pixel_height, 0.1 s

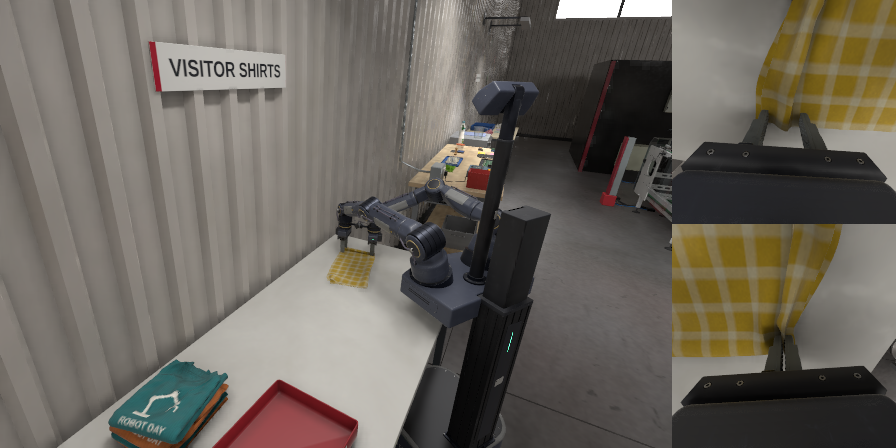R 223 870 1683, 0 100 -1, 18 1 98, 3. L 78 875 1743, 0 100 0, -30 0 -95, 44. Base. Camera 889, 2 39 92, 100 -4 0

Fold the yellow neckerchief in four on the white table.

R371252019500500500502 L343248009500500500496 B500500500
